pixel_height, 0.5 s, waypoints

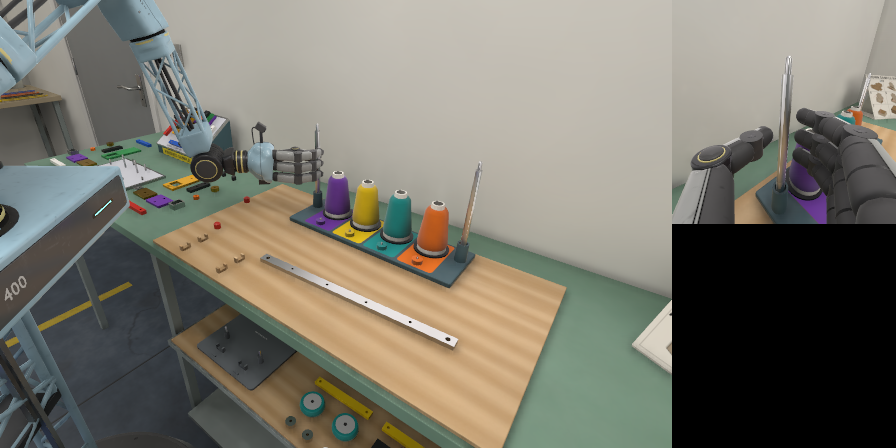R -54 363 991, 99 1 14, 14 -1 -99, 28, tips 0 -27 176, 30 24 178, 0 24 178, -30 24 178. Base. Camera 526, 1 49 87, 100 -2 0

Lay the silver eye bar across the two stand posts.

R296151187t500500500i500500500m500499500r500500500 B500500500
